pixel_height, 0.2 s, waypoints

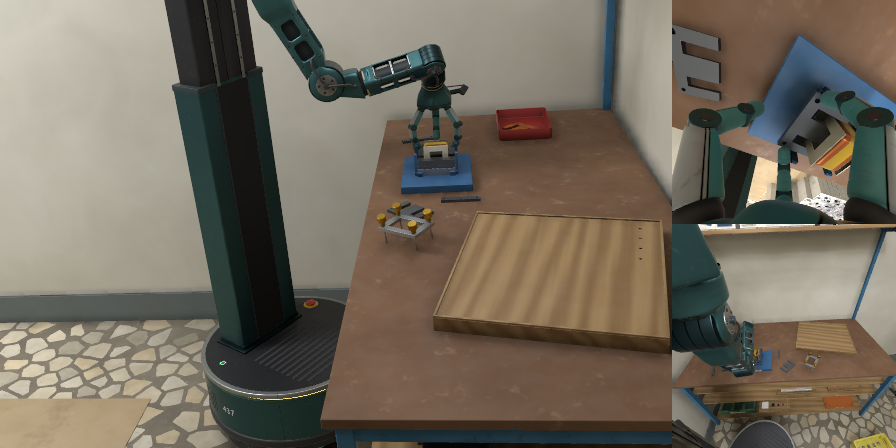R 202 696 1989, 1 100 -1, -13 0 -99, 82, tips 0 -35 151, 49 28 153, -49 28 153. Base. Camera 774, -4 42 91, 99 10 0

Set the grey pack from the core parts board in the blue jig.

R435138079500500500530t500477502i510506499m489506499 B500500500
